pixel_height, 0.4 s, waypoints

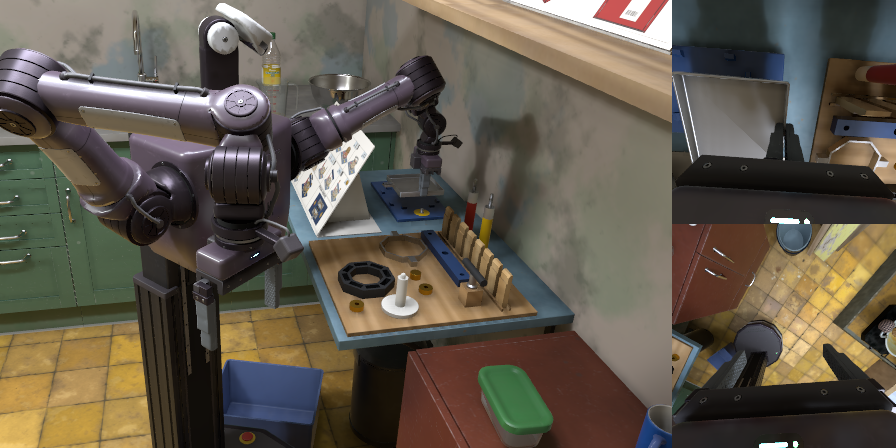R -102 505 695, 0 100 0, -59 0 -81, 110. L 288 738 1669, 0 100 0, 22 0 -98, 3. Base. Camera 842, 2 46 89, 100 -5 0

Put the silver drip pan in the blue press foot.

R241317337 L417191067501498500498 B500500500
